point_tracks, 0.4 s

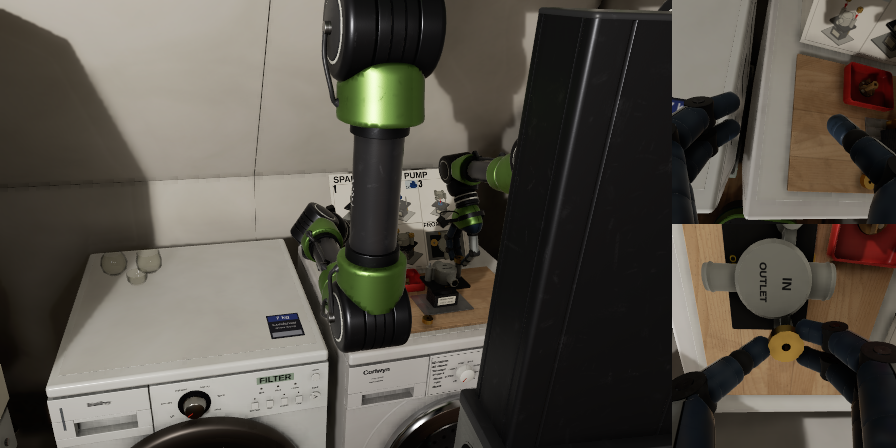R 325 87 1425, -5 89 46, -42 -43 80, 18, tips 0 -18 144, 12 17 146, -12 16 145. L 11 80 1295, -6 41 91, 95 -26 18, 67, tips 0 43 146, 12 -41 146, -12 -42 147. Base. Camera 772, 3 -92 -40
0: (466.8, 215.4, 1.371)
1: (463.8, 260.0, 1.410)
2: (455.2, 253.1, 1.440)
3: (0.000, -0.018, 0.144)
4: (0.012, 0.017, 0.146)
5: (-0.012, 0.016, 0.145)
10: (343.4, 236.9, 1.186)
11: (356.8, 251.8, 1.303)
12: (321.9, 261.7, 1.287)
13: (0.000, 0.043, 0.146)
14: (0.012, -0.041, 0.146)
15: (-0.012, -0.042, 0.147)
base: (0.000, 0.000, 0.000)

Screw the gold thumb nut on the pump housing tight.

0: (463.6, 215.3, 1.370)
1: (457.0, 258.8, 1.415)
2: (461.0, 255.3, 1.431)
3: (0.000, -0.009, 0.141)
4: (0.012, 0.010, 0.144)
5: (-0.012, 0.010, 0.144)
10: (343.5, 236.9, 1.186)
11: (357.0, 251.8, 1.303)
12: (321.9, 261.7, 1.287)
14: (0.012, -0.042, 0.147)
15: (-0.012, -0.043, 0.147)
